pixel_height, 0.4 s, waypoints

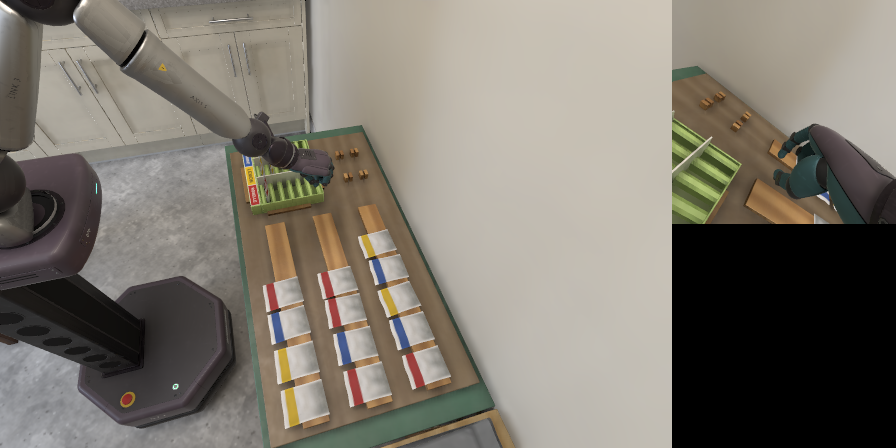R -20 655 580, 14 99 3, 95 -14 29, 5, tips 16 39 124, 21 71 126, 6 46 63, -10 43 56, -21 42 51. Base. Camera 808, 3 82 57, 100 -3 0

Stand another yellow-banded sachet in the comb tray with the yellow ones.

R355235080518498446499t500501500i500500500m500500500r500499500l500500500 B500500500
